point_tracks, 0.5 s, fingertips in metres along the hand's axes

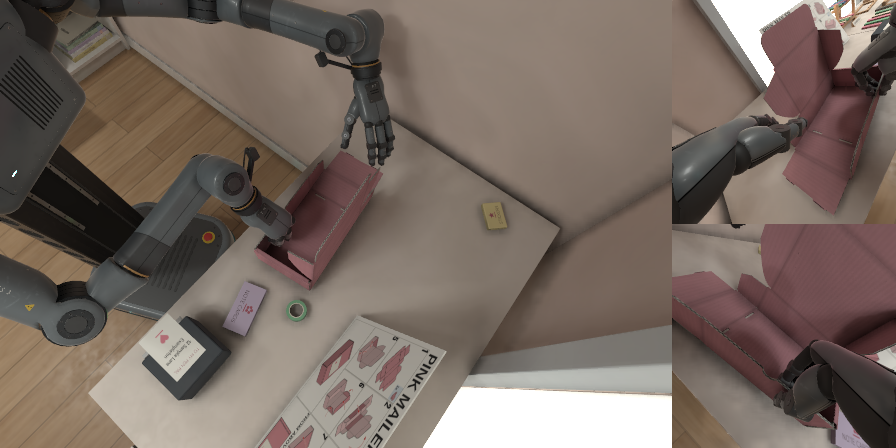R -139 9 895, -16 28 95, 87 50 0, 0, tips 16 38 123, 24 52 125, 6 52 124, -13 50 121. L 55 -210 895, -16 40 90, -46 -84 29, 40, tips 75 -75 94, 32 -130 109, 6 -132 119, -19 -119 116. Base. Camera 878, 1 -38 -92
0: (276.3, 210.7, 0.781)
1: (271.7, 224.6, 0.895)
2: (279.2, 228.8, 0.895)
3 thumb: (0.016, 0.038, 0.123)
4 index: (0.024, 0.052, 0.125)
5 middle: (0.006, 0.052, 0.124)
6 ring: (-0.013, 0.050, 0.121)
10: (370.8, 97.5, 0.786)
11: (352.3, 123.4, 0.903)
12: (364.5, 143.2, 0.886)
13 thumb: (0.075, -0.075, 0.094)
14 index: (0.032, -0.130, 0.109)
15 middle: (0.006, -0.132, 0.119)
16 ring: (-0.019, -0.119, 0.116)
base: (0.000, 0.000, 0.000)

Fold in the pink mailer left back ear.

0: (276.4, 210.7, 0.782)
1: (271.7, 224.6, 0.895)
2: (279.2, 228.8, 0.895)
3 thumb: (0.020, 0.067, 0.109)
4 index: (0.023, 0.035, 0.117)
5 middle: (0.006, 0.044, 0.120)
6 ring: (-0.013, 0.044, 0.119)
10: (370.8, 97.5, 0.786)
11: (356.3, 129.9, 0.898)
12: (360.4, 136.5, 0.892)
13 thumb: (0.054, -0.089, 0.089)
14 index: (0.031, -0.125, 0.112)
15 middle: (0.006, -0.072, 0.121)
16 ring: (-0.017, -0.093, 0.121)
